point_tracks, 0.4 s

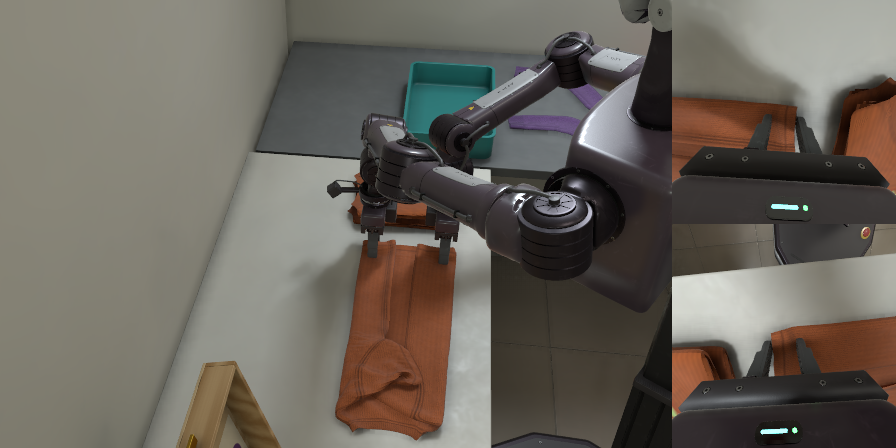R 231 61 1789, 0 80 60, -15 59 -79, 34. L 81 47 1807, 0 80 61, 15 -60 79, 35. Base. Camera 1245, -1 -75 -66
0: (447.9, 205.7, 1.717)
1: (443.9, 243.5, 1.811)
2: (442.6, 259.3, 1.768)
10: (374.5, 199.5, 1.734)
11: (374.2, 236.9, 1.829)
12: (371.3, 252.6, 1.786)
base: (0.000, 0.000, 0.000)

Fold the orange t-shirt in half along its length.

0: (447.6, 206.8, 1.718)
1: (443.9, 244.7, 1.811)
2: (442.7, 259.3, 1.772)
10: (374.6, 200.5, 1.736)
11: (374.3, 238.3, 1.829)
12: (371.7, 252.6, 1.790)
